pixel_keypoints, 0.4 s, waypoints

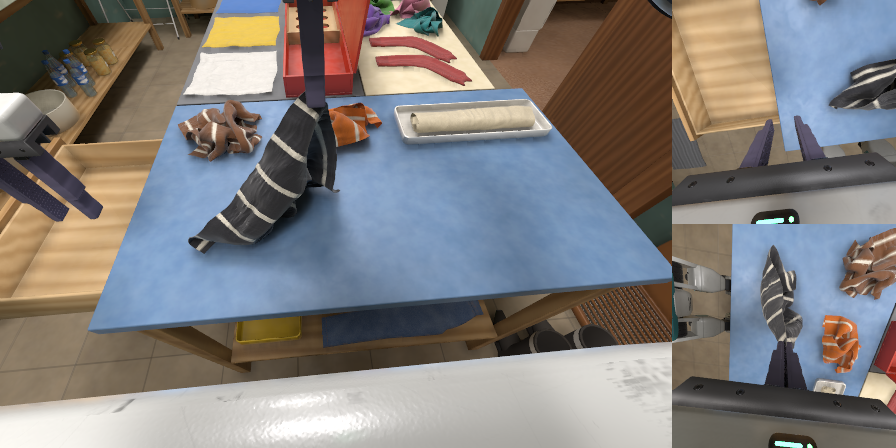R -27 -170 363, 0 56 83, -9 -82 56, 2. L -386 -21 407, 0 56 83, 100 -7 5, 39. Base. Head -5 56. Camera 1252, 0 -56 -83

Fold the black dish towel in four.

R474127496481302502480291495 L156380501 B500500500
